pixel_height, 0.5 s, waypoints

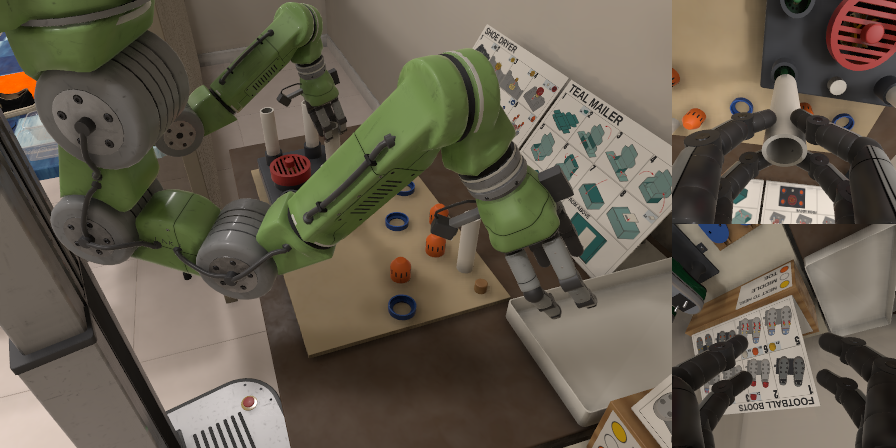R 225 422 392, 56 82 -11, 18 0 98, 60, tips 18 -38 147, 18 38 147, -18 38 147, -18 -38 147. L -47 584 1020, 19 98 9, -41 0 91, 11, tips 20 12 146, 18 -14 146, -18 -11 145, -18 12 145. Base. Camera 839, -4 65 76, 100 6 0

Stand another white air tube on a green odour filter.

R562275417500500500501t500500500i500500500m500500500r500500500 L323135247503500491489t497483492i503527486m503520491r503480490
